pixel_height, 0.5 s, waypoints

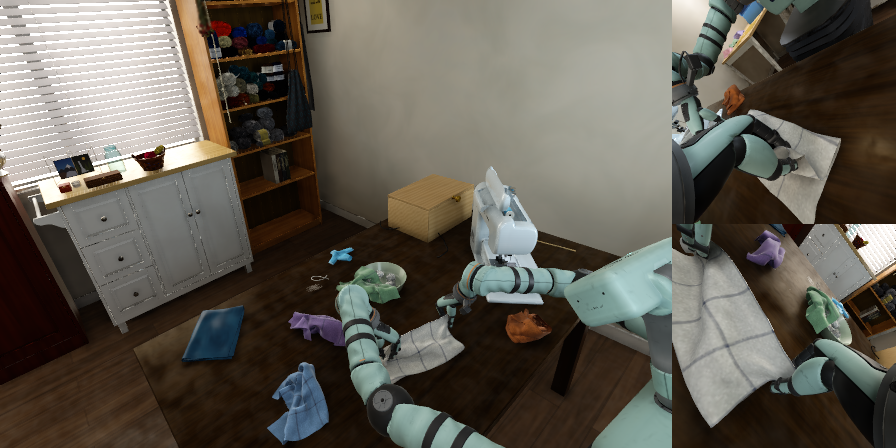R 266 797 823, 11 99 -11, -70 16 70, 0, tips 12 35 106, 15 42 105, 4 37 105. L 71 797 716, -8 100 0, -100 -8 3, 0, tips 12 -33 104, 17 -43 104, 4 -43 103. Base. Camera 845, -4 47 88, 100 8 0

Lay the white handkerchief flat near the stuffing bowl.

R446324039499500499500t502518493i501488495m500496498 L384356040500501501500t501497499i500502499m500501500 B500500500
